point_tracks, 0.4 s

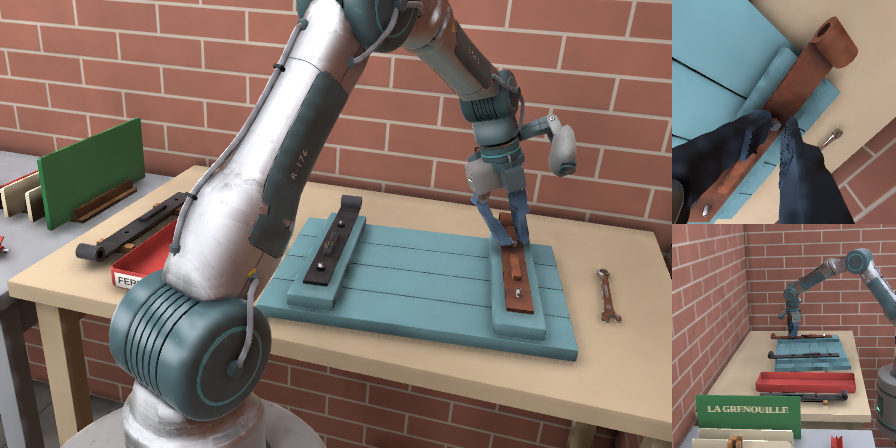R 312 19 1094, 29 88 37, 95 -32 3, 16. Base. Camera 518, 4 -91 -41
0: (503.7, 170.2, 1.050)
1: (507.4, 237.7, 1.094)
2: (527.1, 230.9, 1.095)
base: (0.000, 0.000, 0.000)

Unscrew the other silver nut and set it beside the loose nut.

0: (502.5, 175.8, 1.052)
1: (506.0, 241.9, 1.099)
2: (527.0, 236.6, 1.093)
